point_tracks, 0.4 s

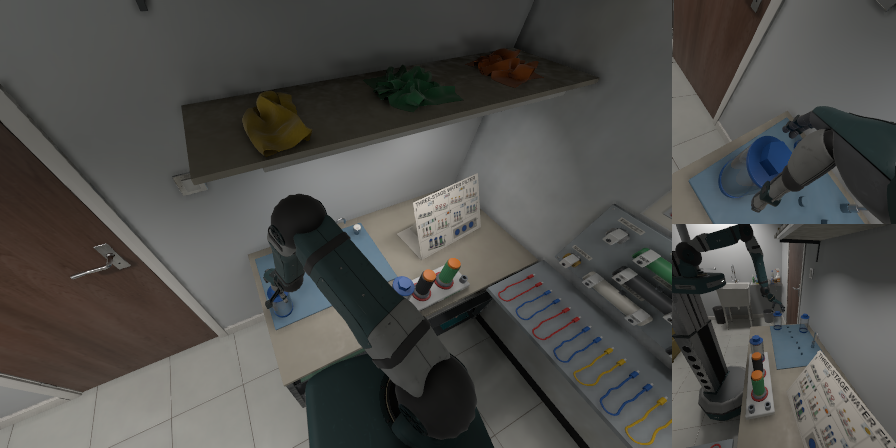R -221 243 975, 0 66 75, -67 -56 49, 96, tips 15 -10 124, 23 103 125, 7 103 125. Base. Head -10 49. Camera 1077, 0 -66 -75
0: (269.7, 271.4, 0.885)
1: (284.7, 299.1, 0.947)
2: (267.3, 277.9, 1.004)
3: (0.015, -0.010, 0.124)
4: (0.023, 0.103, 0.125)
5: (0.007, 0.103, 0.125)
base: (0.000, 0.000, 0.000)
head: (-0.175, 0.854)

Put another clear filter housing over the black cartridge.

0: (270.7, 274.5, 0.900)
1: (285.4, 301.4, 0.962)
2: (268.3, 280.4, 1.019)
3: (0.014, -0.010, 0.124)
